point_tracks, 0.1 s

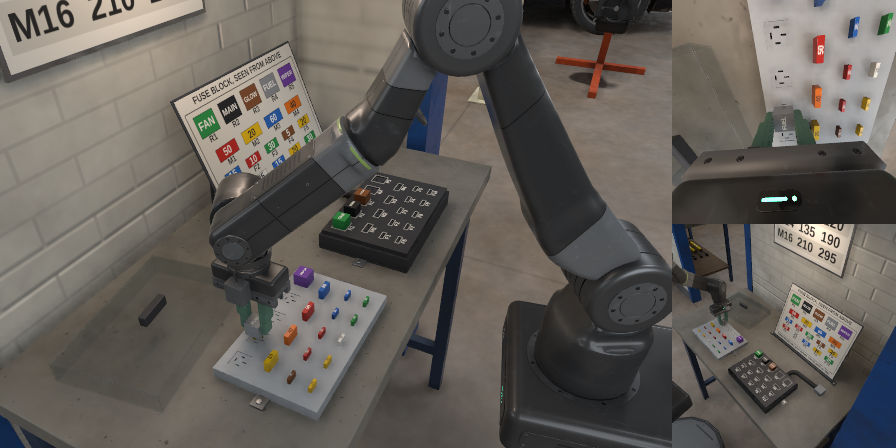R -129 158 846, 0 81 58, 90 26 -36, 27. Base. Camera 653, -1 -82 -58
0: (248.2, 263.7, 0.777)
1: (243.1, 316.3, 0.855)
2: (267.5, 325.7, 0.838)
base: (0.000, 0.000, 0.000)

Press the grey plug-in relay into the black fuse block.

0: (250.3, 241.9, 0.765)
1: (252.0, 299.8, 0.839)
2: (262.6, 303.7, 0.831)
